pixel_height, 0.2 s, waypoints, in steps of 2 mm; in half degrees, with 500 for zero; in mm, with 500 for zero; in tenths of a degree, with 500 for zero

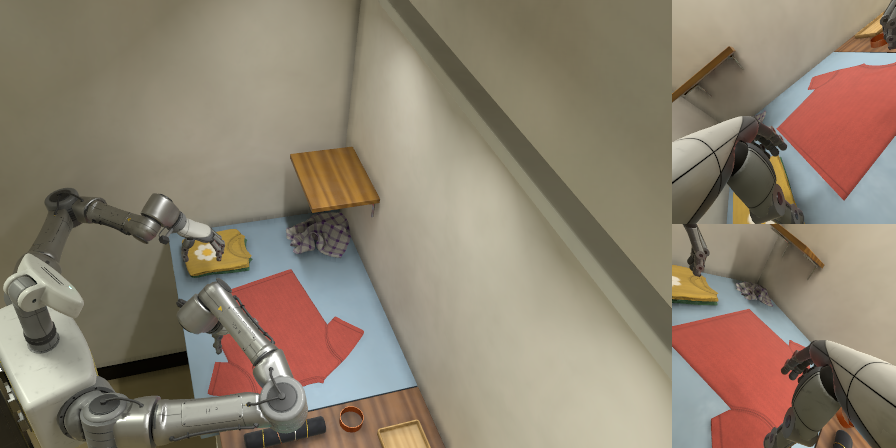R -176 1472 1089, 0 100 0, 77 -1 63, 83, tips 11 2 134, 25 101 136, 6 101 135, -11 101 131. L -308 1472 1396, 0 100 0, -97 0 -24, 82, tips 11 -2 134, 25 -101 135, 6 -100 135, -11 -100 131. Base. Camera 2435, 5 68 73, 100 -7 0

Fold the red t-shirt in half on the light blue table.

R228346473499499500492t501505500i500495500m500495500r500495500 L203264473500514500493t501496500i500505500m500505500r500505500 B500500500
